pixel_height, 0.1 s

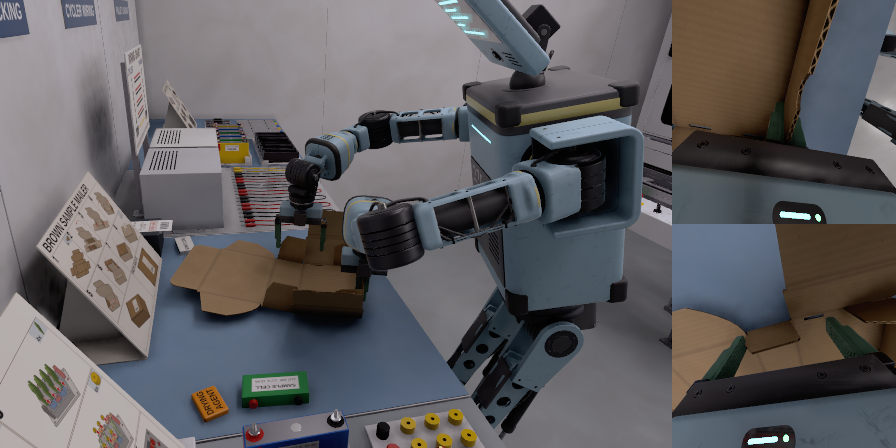R -69 584 1177, -1 100 1, 100 1 -4, 110. L 96 627 997, -2 100 0, 100 2 -4, 3. Base. Camera 647, 2 40 92, 100 -5 0

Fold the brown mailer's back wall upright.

R305239078500500499500 L360299007500501499497 B500500500
